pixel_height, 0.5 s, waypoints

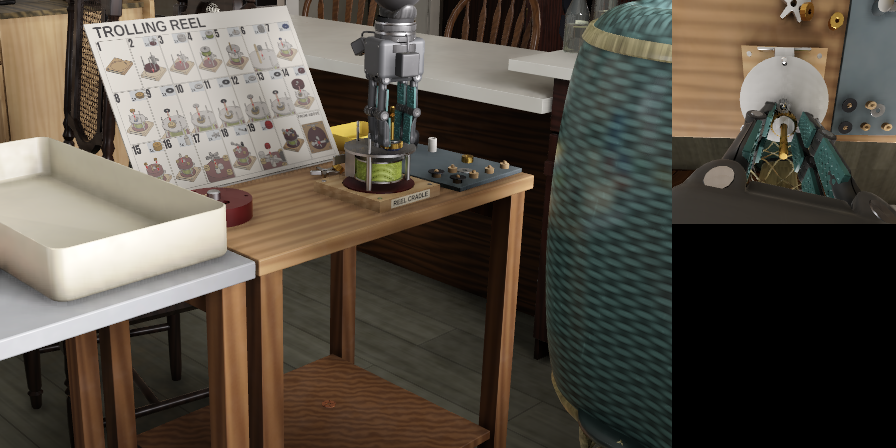R 92 363 1510, -1 100 0, 88 0 47, 33. Camera 473, 0 33 95, 100 -1 0

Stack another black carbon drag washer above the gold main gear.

R393093169500500500507
